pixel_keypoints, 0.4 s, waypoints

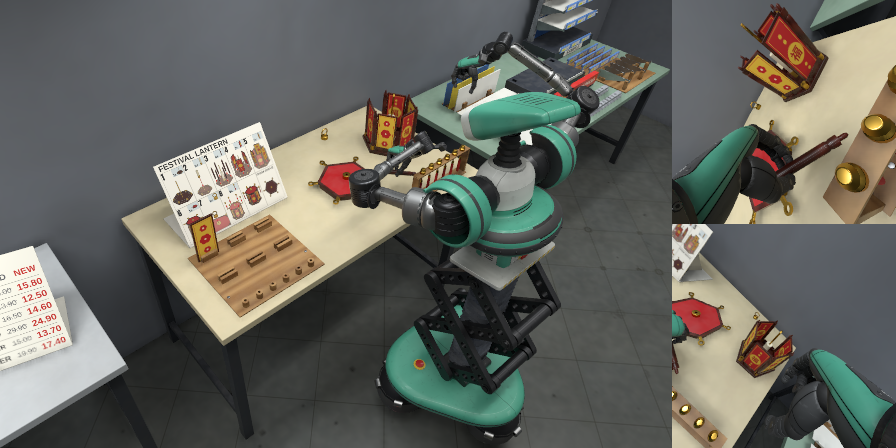R 466 -507 1935, -3 72 69, -78 -44 43, 34, tips 15 9 125, 15 74 126, 6 43 74, -10 40 66, -21 39 59. L 227 -199 1974, -25 75 61, 34 66 -67, 12, tips 15 -34 124, 23 -61 125, 6 -61 125, -10 -42 56, -22 -42 51. Base. Camera 1323, 3 -72 -69

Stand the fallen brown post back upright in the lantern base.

R631249500630297501619292499t500507499i500496500m500500500r500500500l501500499 L574377502559416502557411499t501490497i499505499m500505498r500500500l501501501 B500500500
